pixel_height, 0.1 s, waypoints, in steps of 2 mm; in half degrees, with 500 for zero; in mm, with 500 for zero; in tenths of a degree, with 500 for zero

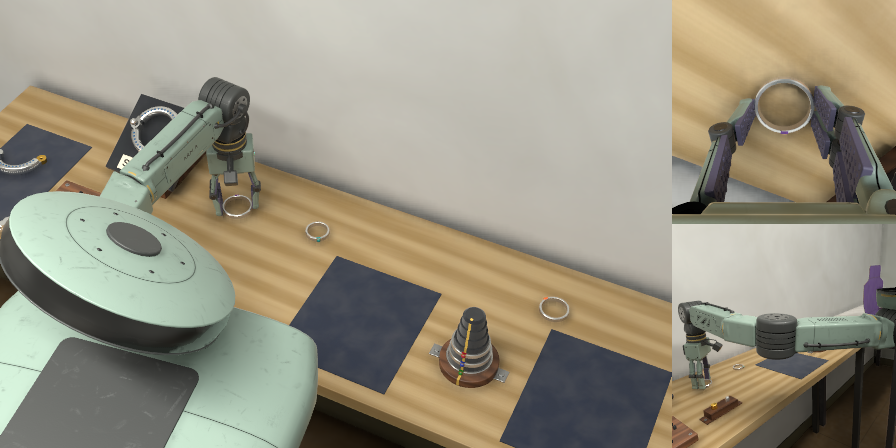R -218 1404 1437, 0 100 0, -100 0 -7, 56. Base. Camera 2246, -1 72 70, 100 2 0

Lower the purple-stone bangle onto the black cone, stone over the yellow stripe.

R236193430500500500491 B500500500
